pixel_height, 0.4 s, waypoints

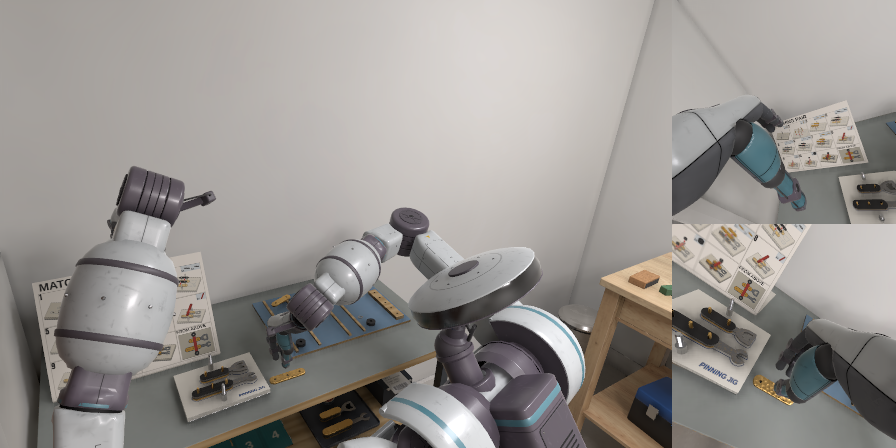R -116 815 966, 0 100 0, -49 0 87, 16, tips 21 39 154, 33 77 155, 9 74 154. L -367 435 793, -11 97 23, 71 24 -67, 119, tips 22 14 152, 30 -130 154, 6 -130 154. Base. Camera 884, 1 40 92, 100 -3 0

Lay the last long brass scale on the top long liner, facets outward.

R282356069500500500569t500446498i490552497m499480442 L143258449499499500500 B499500500
